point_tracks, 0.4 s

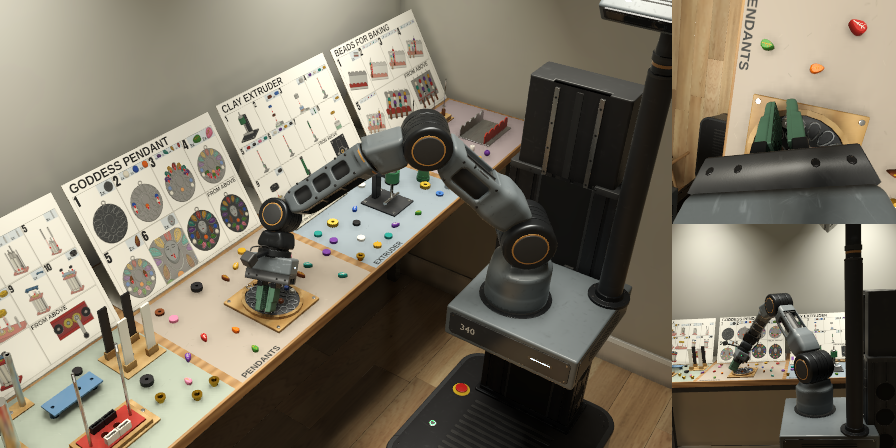R -145 168 1651, -16 99 0, -96 -16 24, 11. Base. Camera 1879, 0 -83 -56
0: (274.5, 246.8, 1.650)
1: (272.0, 305.4, 1.647)
2: (258.1, 302.7, 1.654)
base: (0.000, 0.000, 0.000)

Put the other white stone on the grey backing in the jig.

0: (274.6, 247.1, 1.651)
1: (272.8, 305.8, 1.647)
2: (257.5, 302.8, 1.655)
